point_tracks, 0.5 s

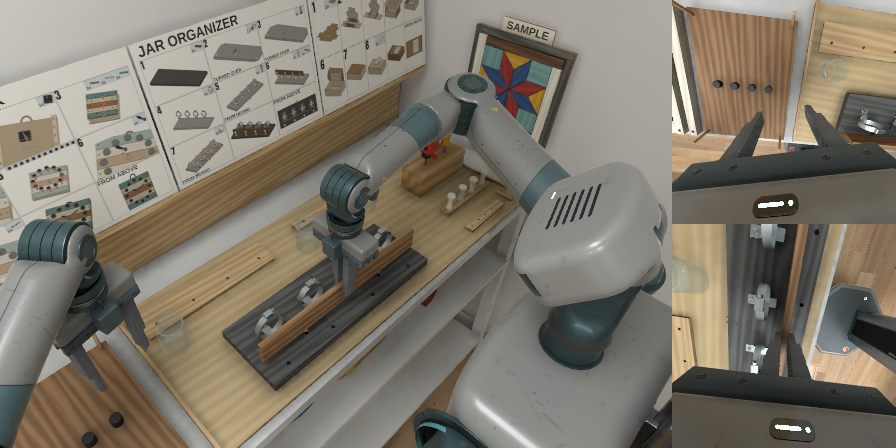R 17 128 1027, 0 73 68, 71 48 -52, 11. L -345 219 796, 0 73 68, 51 -59 63, 77. Base. Camera 887, 0 -73 -68
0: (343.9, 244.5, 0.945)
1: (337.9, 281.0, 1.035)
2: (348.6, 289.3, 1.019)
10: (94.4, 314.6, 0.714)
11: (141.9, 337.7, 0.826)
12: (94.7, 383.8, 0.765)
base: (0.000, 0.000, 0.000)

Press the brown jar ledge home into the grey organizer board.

0: (344.2, 247.9, 0.951)
1: (340.2, 285.3, 1.039)
2: (347.0, 290.7, 1.028)
10: (94.5, 314.3, 0.714)
11: (141.9, 337.5, 0.827)
12: (94.7, 383.6, 0.766)
